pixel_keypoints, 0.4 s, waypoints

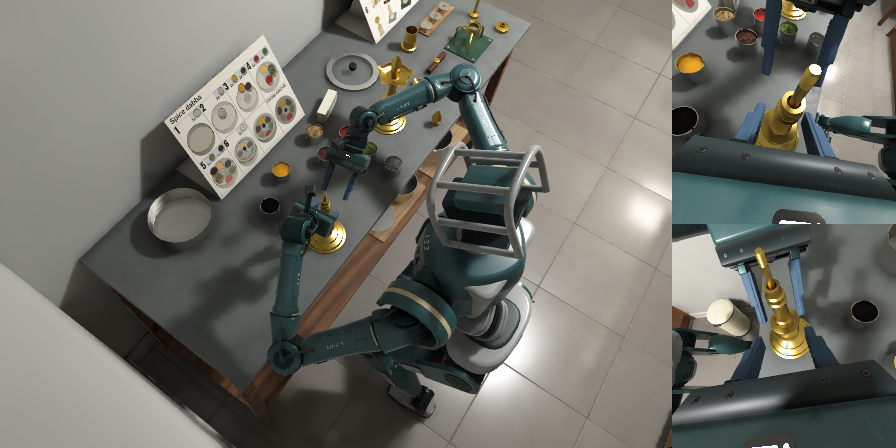R -1 -91 1463, -35 89 27, -89 -42 21, 56. L -29 -36 1455, 33 -25 91, 88 42 -21, 51. Base. Camera 2201, 2 -48 -88

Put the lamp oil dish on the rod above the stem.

R514389500 L458511443488502448464485448 B500500500
